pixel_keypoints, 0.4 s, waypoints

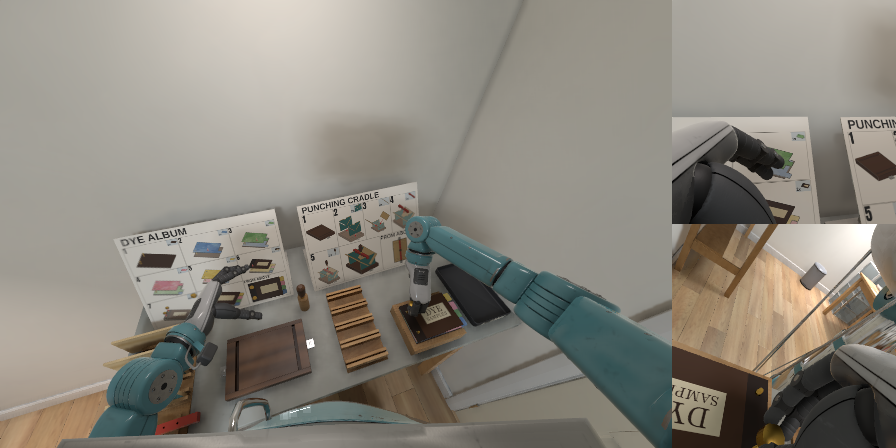R 218 224 633, 0 69 72, -17 71 -68, 13, tips 16 33 124, 24 61 125, 7 60 125. L -201 158 524, 58 7 81, 42 82 -38, 96, tips 15 12 123, 21 -106 124, 4 -106 125. Base. Camera 716, 0 -70 -72

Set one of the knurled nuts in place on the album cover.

R585588510571615500576625516t501511497i499494498m500495497 L358615502421635500407566500 B500500500
